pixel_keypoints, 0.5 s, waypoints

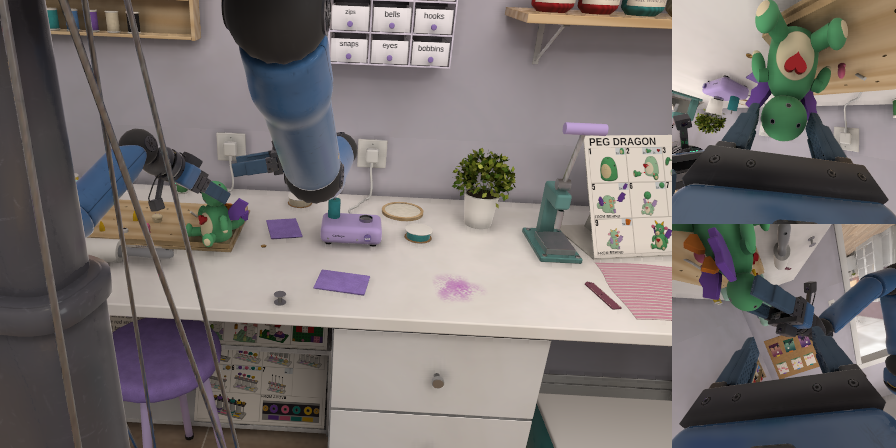R -210 -128 1241, -99 16 -1, 6 29 -96, 75. L -284 -74 1303, 50 35 79, -74 -30 60, 66. Base. Camera 626, 4 -91 -42

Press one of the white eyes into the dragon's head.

R458399499 L338417495362443499389460492 B500500500
